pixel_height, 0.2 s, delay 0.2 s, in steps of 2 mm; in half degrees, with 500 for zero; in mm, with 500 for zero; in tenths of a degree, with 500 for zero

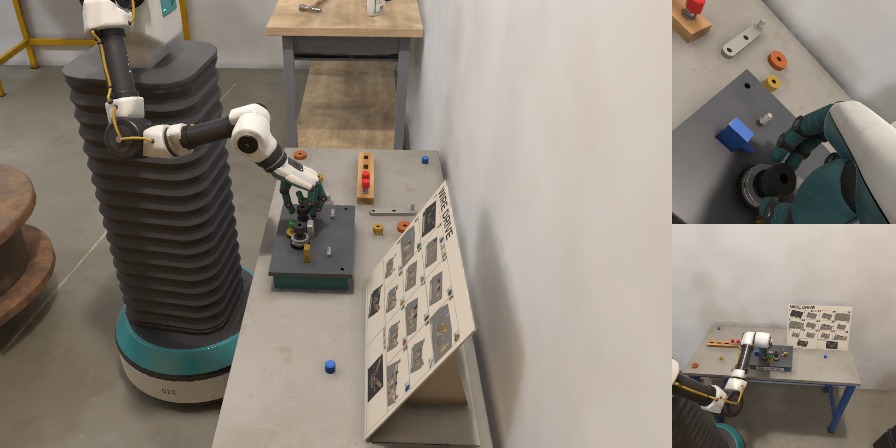R -81 789 1207, -1 100 -3, 99 1 12, 31, tips 15 24 124, 24 70 125, 6 70 125, -10 40 66, -22 40 59. Base. Camera 1696, 0 57 82, 100 0 0

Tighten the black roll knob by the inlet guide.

R301207454502400500499t500500500i500500500m500500500r500500499l501499501 B500500500
